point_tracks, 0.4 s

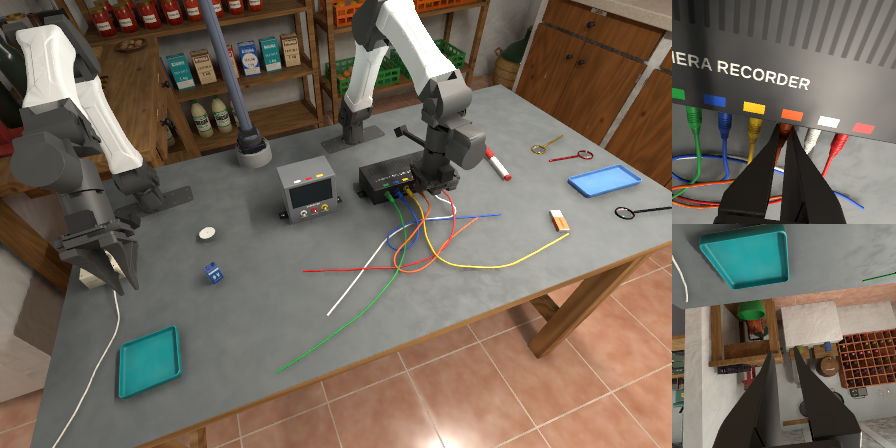R -335 100 542, 36 93 -1, 90 -34 28, 19. L 206 -90 830, 6 70 71, 94 -27 19, 10. Camera 599, -6 -68 -73
0: (100.2, 215.2, 0.543)
1: (113.1, 289.8, 0.536)
2: (139.4, 280.2, 0.547)
10: (425.4, 144.2, 0.744)
11: (424.3, 184.9, 0.832)
12: (413.5, 187.9, 0.827)

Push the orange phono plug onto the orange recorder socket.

0: (100.1, 215.2, 0.543)
1: (112.9, 289.9, 0.536)
2: (139.2, 280.3, 0.547)
10: (425.5, 144.1, 0.744)
11: (426.9, 184.1, 0.834)
12: (410.8, 188.7, 0.825)
